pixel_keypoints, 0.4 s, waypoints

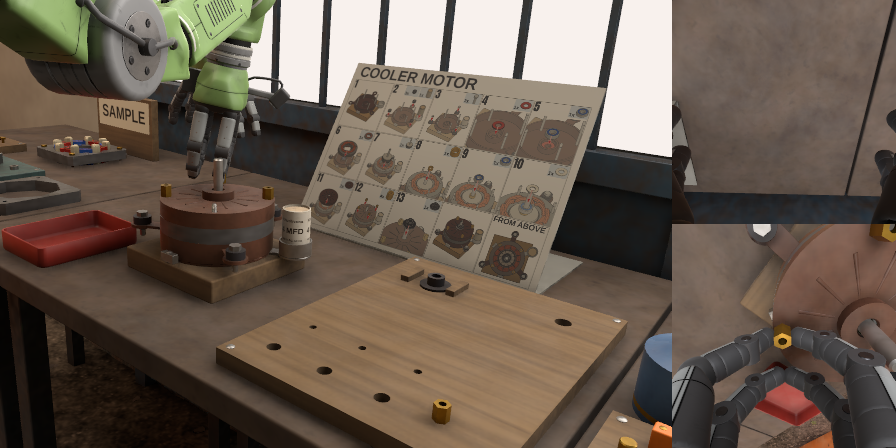R -181 -75 888, -23 93 28, 5 30 -95, 9, tips 19 -13 146, 18 12 146, -18 6 146, -18 -6 146. L -216 -171 1109, -5 95 30, -78 -22 58, 126, tips 19 86 139, 18 -86 139, -18 -86 139, -18 86 139. Base. Camera 307, 6 -95 -30

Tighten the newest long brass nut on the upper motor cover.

R386290494383413505371415521t500514494i500479490m500482490r500518490 L377249500351346500406363500t500501500i500499500m500501500r500500500 B500500500
